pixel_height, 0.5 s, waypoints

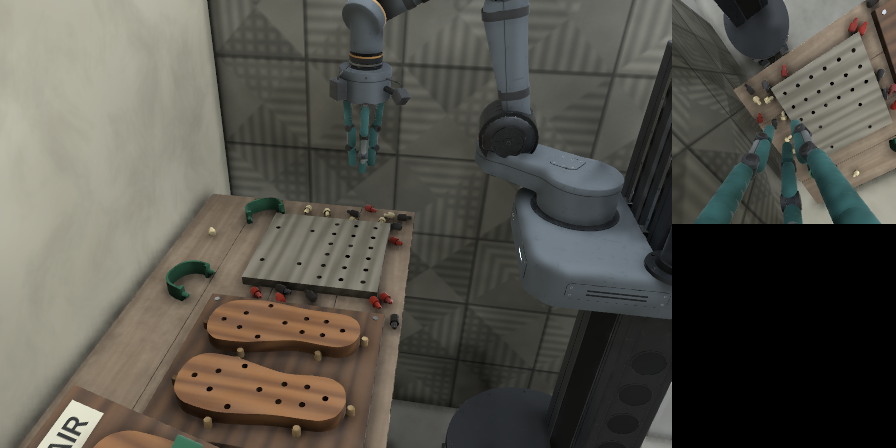R 53 501 1032, -1 100 -2, 0 -2 -100, 30. Camera 648, 0 54 84, 100 0 0

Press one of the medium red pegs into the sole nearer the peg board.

R365189040502512498500
